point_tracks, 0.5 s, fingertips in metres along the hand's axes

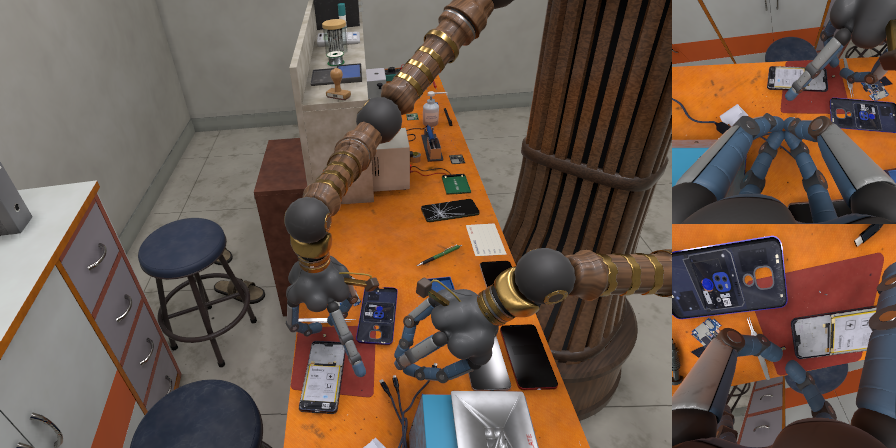R -23 217 1025, 9 79 60, -87 36 -33, 14, tips 0 -16 163, 146 0 158, 0 17 163, -146 0 158. L 127 240 855, -64 58 51, -48 -81 32, 5, tips 0 12 180, 13 0 179, 0 -13 179, -13 0 180. Camera 820, -9 -79 -60
0: (317.7, 284.8, 0.953)
1: (331.2, 322.1, 1.031)
2: (317.2, 328.8, 1.019)
3 thumb: (0.000, -0.016, 0.163)
4 index: (0.146, 0.000, 0.158)
5 middle: (0.000, 0.017, 0.163)
6 ring: (-0.146, 0.000, 0.158)
10: (458.8, 326.7, 0.794)
11: (403.0, 352.1, 0.859)
12: (410.6, 365.1, 0.851)
13 thumb: (0.000, 0.012, 0.180)
14 index: (0.013, 0.000, 0.179)
15 middle: (0.000, -0.013, 0.179)
16 ring: (-0.013, 0.000, 0.180)

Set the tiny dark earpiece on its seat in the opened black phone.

0: (317.4, 287.1, 0.961)
1: (331.4, 324.5, 1.037)
2: (316.7, 330.0, 1.029)
3 thumb: (0.000, -0.017, 0.163)
5 middle: (0.000, 0.017, 0.162)
10: (458.8, 327.1, 0.794)
11: (403.2, 352.9, 0.859)
12: (410.3, 364.9, 0.851)
13 thumb: (0.000, 0.012, 0.179)
14 index: (0.011, 0.000, 0.179)
15 middle: (0.000, -0.012, 0.179)
16 ring: (-0.011, 0.000, 0.179)
